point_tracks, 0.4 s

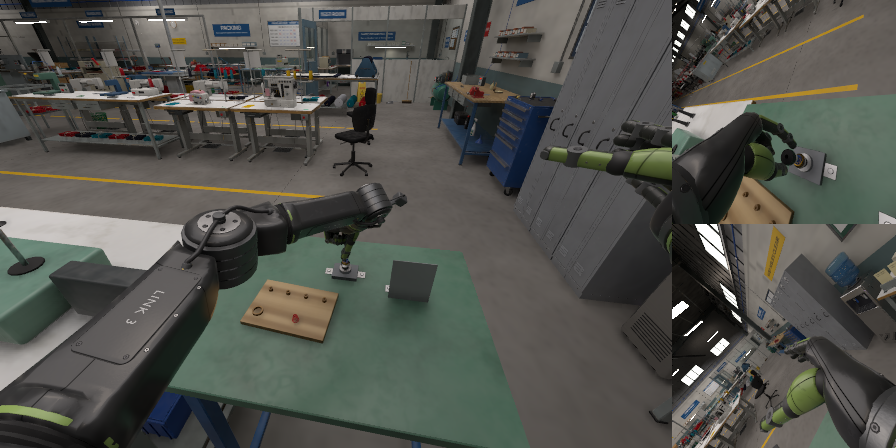R 292 -91 305, -32 -53 78, 94 -27 21, 96, tips 15 -12 123, 21 106 124, 4 106 125, -13 107 122, -28 104 102. L 25 71 728, -2 85 53, 54 46 -71, 5, tips -1 -33 125, 30 -60 126, 7 -45 69, -10 -41 62, -21 -40 56. Base. Camera 538, 0 -84 -54
0: (759.4, 187.6, 0.211)
1: (554.3, 152.9, 0.293)
2: (630.9, 131.6, 0.317)
3: (0.015, -0.012, 0.123)
4: (0.021, 0.106, 0.124)
5: (0.004, 0.106, 0.125)
6: (-0.013, 0.107, 0.122)
7: (-0.028, 0.104, 0.102)
10: (346.1, 210.5, 0.664)
11: (347.1, 251.9, 0.719)
12: (341.9, 247.1, 0.736)
13: (-0.001, -0.033, 0.125)
14: (0.030, -0.060, 0.126)
15: (0.007, -0.045, 0.069)
16: (-0.010, -0.041, 0.062)
17: (-0.021, -0.040, 0.056)
base: (0.000, 0.000, 0.000)

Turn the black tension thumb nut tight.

0: (760.3, 187.7, 0.211)
1: (554.7, 153.0, 0.293)
2: (631.4, 131.6, 0.317)
10: (346.2, 210.5, 0.663)
11: (348.3, 252.9, 0.715)
12: (340.9, 246.0, 0.740)
13: (0.015, -0.026, 0.124)
14: (0.015, -0.066, 0.125)
15: (0.007, -0.045, 0.068)
